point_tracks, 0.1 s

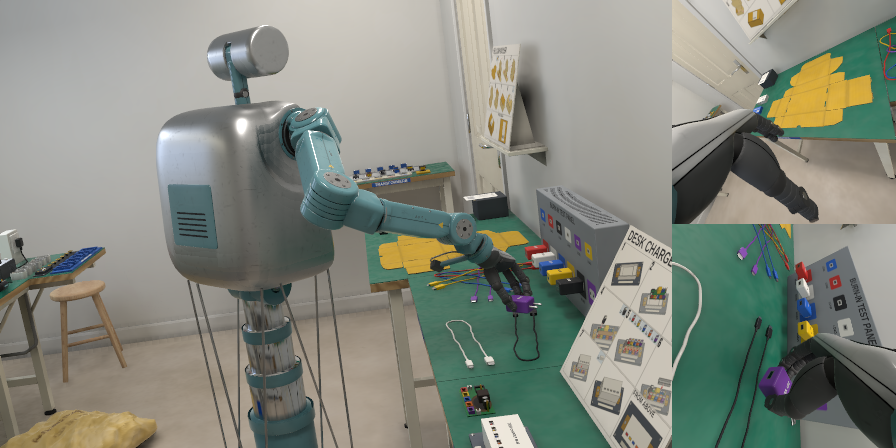R 386 164 1682, 45 89 -10, 63 -24 74, 30, tips 15 23 124, 23 68 125, 6 68 125. L -58 -45 2335, 15 97 20, -71 24 -67, 96, tips 15 12 123, 21 -106 124, 4 -106 125. Base. Camera 1424, -15 -97 -20
0: (490.3, 249.9, 1.694)
1: (511.2, 303.9, 1.664)
2: (522.2, 296.6, 1.701)
3: (0.015, 0.023, 0.124)
4: (0.023, 0.068, 0.125)
5: (0.006, 0.068, 0.125)
10: (309.1, 167.9, 2.311)
11: (300.9, 212.4, 2.296)
12: (329.3, 203.4, 2.373)
13: (0.015, 0.012, 0.123)
14: (0.021, -0.106, 0.124)
15: (0.004, -0.106, 0.125)
base: (0.000, 0.000, 0.000)

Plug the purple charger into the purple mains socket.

0: (494.6, 250.0, 1.681)
1: (520.3, 302.1, 1.661)
2: (525.3, 296.8, 1.690)
3: (0.018, 0.047, 0.117)
4: (0.022, 0.054, 0.122)
5: (0.006, 0.057, 0.120)
10: (309.1, 167.8, 2.311)
11: (300.9, 212.4, 2.296)
12: (329.3, 203.4, 2.373)
